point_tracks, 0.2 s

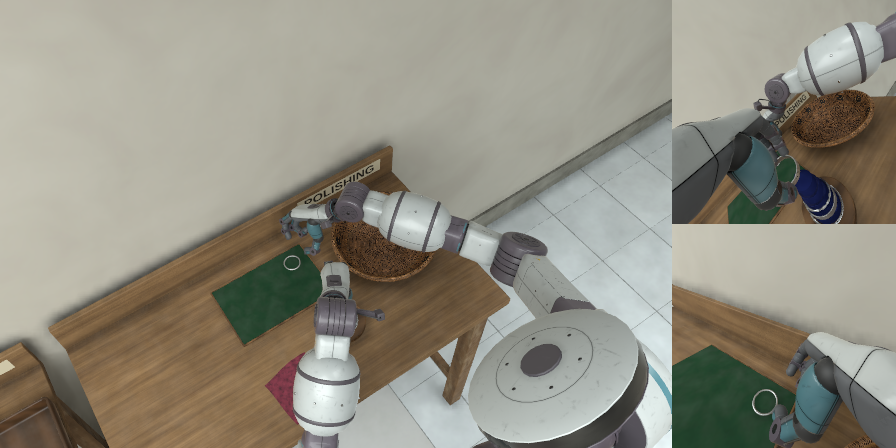R -110 59 1865, -26 78 57, -74 -54 40, 34, tips 23 21 139, 23 96 140, 9 55 93. L 6 172 1628, 0 37 93, 12 92 -37, 46, tips 20 -23 153, 29 -89 154, 5 -90 154. Base. Camera 1619, -4 -57 -82
0: (306.6, 210.6, 1.797)
1: (303.6, 248.9, 1.854)
2: (290.1, 238.5, 1.876)
3: (0.023, 0.021, 0.139)
4: (0.023, 0.096, 0.140)
5: (0.009, 0.055, 0.093)
10: (337.4, 277.2, 1.516)
11: (339.1, 304.1, 1.615)
12: (335.8, 278.9, 1.640)
13: (0.020, -0.023, 0.153)
14: (0.029, -0.089, 0.154)
15: (0.005, -0.090, 0.154)
base: (0.000, 0.000, 0.000)

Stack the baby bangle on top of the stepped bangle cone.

0: (303.0, 219.7, 1.802)
1: (300.2, 257.6, 1.859)
2: (286.7, 247.1, 1.881)
3: (0.023, 0.020, 0.140)
5: (0.008, 0.054, 0.093)
10: (339.6, 279.9, 1.533)
11: (342.7, 303.5, 1.635)
12: (340.1, 284.0, 1.654)
13: (0.023, -0.061, 0.143)
14: (0.030, -0.064, 0.147)
15: (0.006, -0.074, 0.149)
